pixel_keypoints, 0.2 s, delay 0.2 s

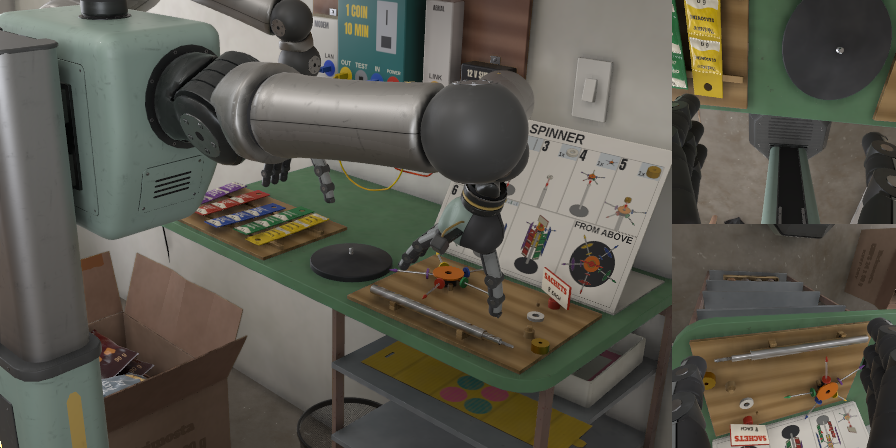R 175 83 1242, -17 76 63, -77 -50 39, 126, tips 0 -75 145, 23 74 147, 0 74 147, -23 74 147. L -67 -74 1586, -1 93 37, 72 26 -64, 126, tips 0 76 145, 23 -74 147, 0 -74 147, -23 -74 147. Base. Camera 682, 0 -93 -37

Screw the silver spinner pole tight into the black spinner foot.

R620507542634623556551554529 L464349500 B500500500
